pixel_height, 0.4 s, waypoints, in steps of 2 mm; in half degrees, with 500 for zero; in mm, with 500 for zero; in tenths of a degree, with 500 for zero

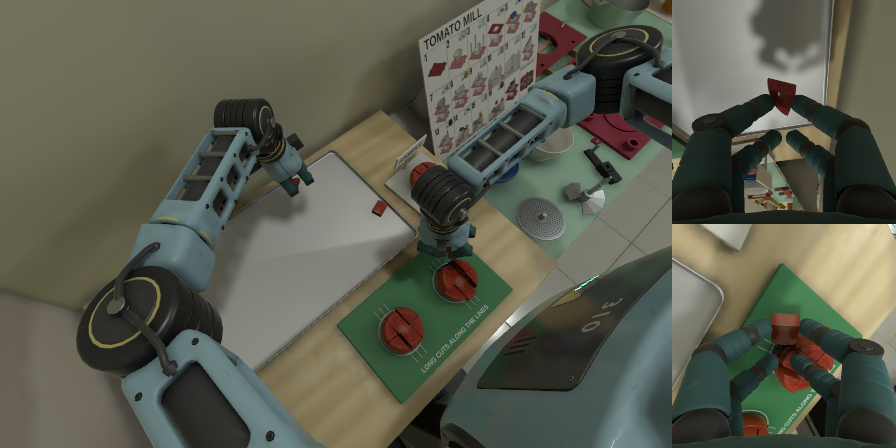R 233 632 251, 32 95 2, 93 -31 -21, 21, tips 19 -17 131, 19 20 131, -19 13 130, -19 -13 130. L -68 593 387, 25 95 21, -49 -6 87, 13, tips 18 13 131, 19 -16 132, -19 -10 130, -19 10 130. Base. Camera 1554, 2 90 43, 100 -2 0

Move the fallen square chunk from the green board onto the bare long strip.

R447242461486408500486t500503499i500495499m500500500r500500500 L301183481502526511487t500496499i500507498m500500500r500500500 B500500500
